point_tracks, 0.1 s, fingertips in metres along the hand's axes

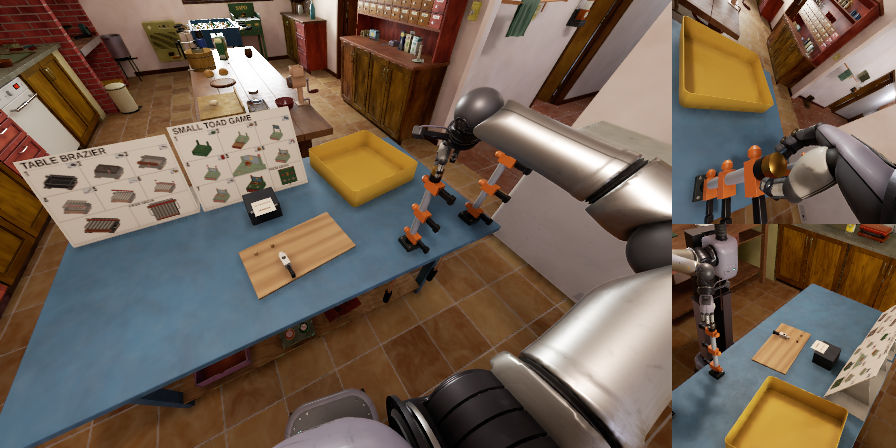R 260 -140 567, -1 67 75, 39 -69 62, 35, tips 12 16 105, 20 63 106, 5 63 105, -8 34 56. Base. Head -15 49. Camera 657, 0 -66 -75
0: (457.7, 119.7, 0.477)
1: (436.8, 173.6, 0.550)
2: (439.1, 162.0, 0.583)
3 thumb: (0.012, 0.016, 0.105)
4 index: (0.020, 0.063, 0.106)
5 middle: (0.005, 0.063, 0.105)
6 ring: (-0.008, 0.034, 0.056)
base: (0.000, 0.000, 0.000)
head: (-0.261, 0.849)

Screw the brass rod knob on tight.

0: (457.2, 119.6, 0.476)
1: (443.7, 173.9, 0.548)
2: (432.6, 161.4, 0.584)
3 thumb: (0.012, 0.015, 0.105)
5 middle: (0.005, 0.062, 0.105)
6 ring: (-0.008, 0.034, 0.055)
